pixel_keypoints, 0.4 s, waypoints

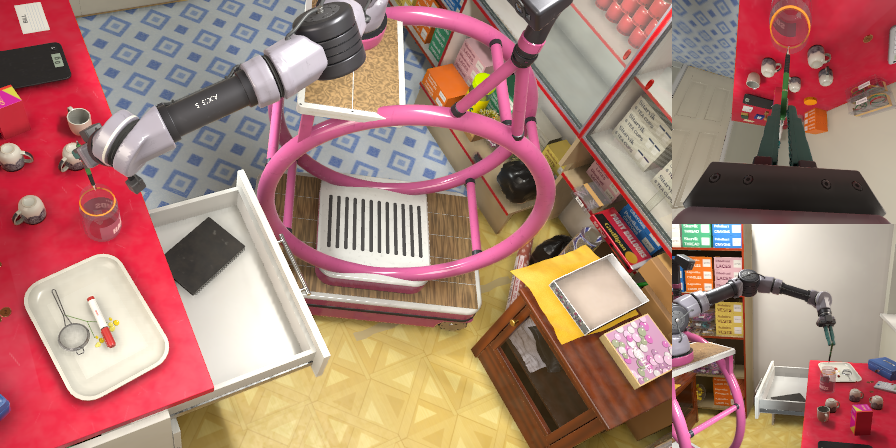R -482 -138 1271, -60 -4 80, -69 54 -49, 10. Camera 1442, 17 -53 -83

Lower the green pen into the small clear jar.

R276435560261433554253440558
